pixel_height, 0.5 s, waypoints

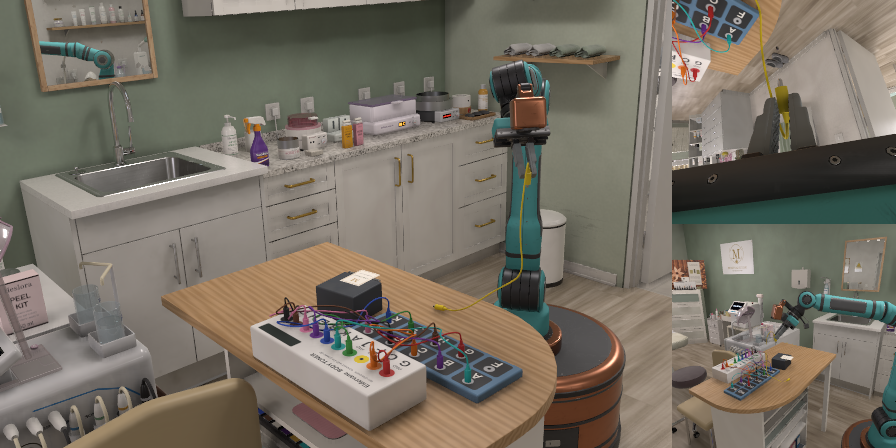R 378 372 1386, 0 74 -67, 100 -1 -1, 12. Base. Camera 740, -2 32 95, 100 6 0

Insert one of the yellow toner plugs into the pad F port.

R486264207481501501488 B500500500
